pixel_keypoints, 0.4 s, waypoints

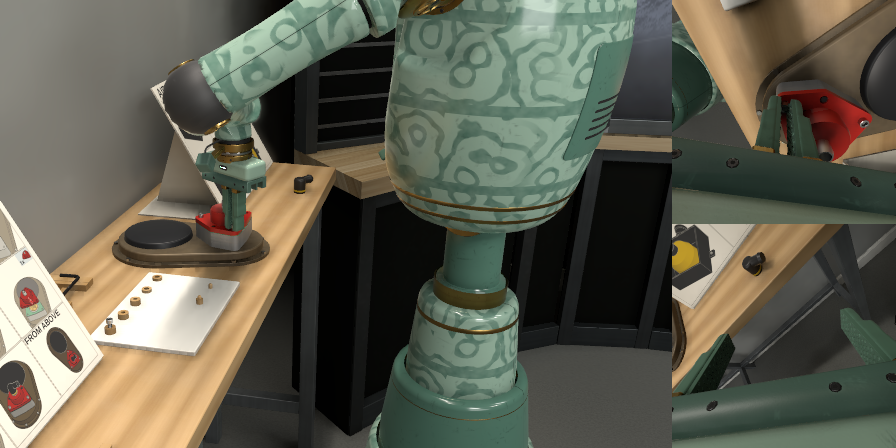R 133 -145 1661, -80 49 36, 46 9 89, 110. L -179 -3 1319, -4 93 37, -78 -26 56, 8. Base. Camera 1422, 4 -93 -37

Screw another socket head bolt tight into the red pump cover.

R604358500 L396399500398494500396500498 B500500500
